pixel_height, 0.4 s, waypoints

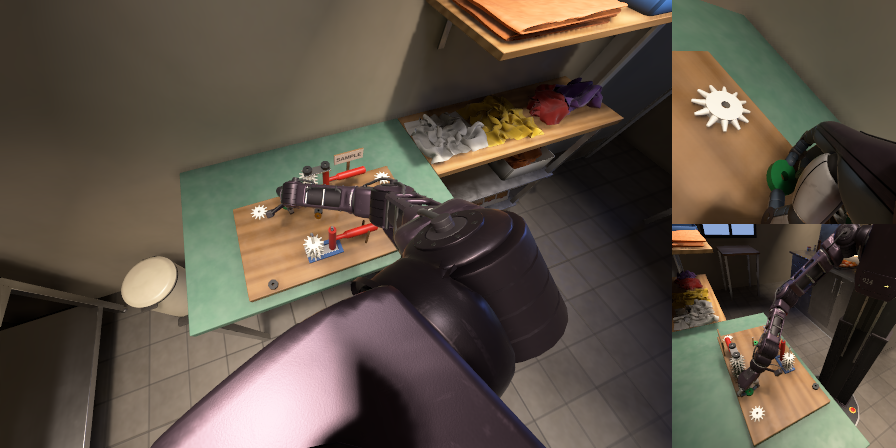R -166 691 443, 0 100 0, -48 0 88, 16, tips 14 19 90, 14 58 91, 5 37 58, -8 34 52, -18 33 47. Base. Head -39 62. Camera 711, 0 88 47, 100 0 0

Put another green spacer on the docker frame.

R289206062500458500485t500503499i500495499m500500497r500500498l500500498 B500500500
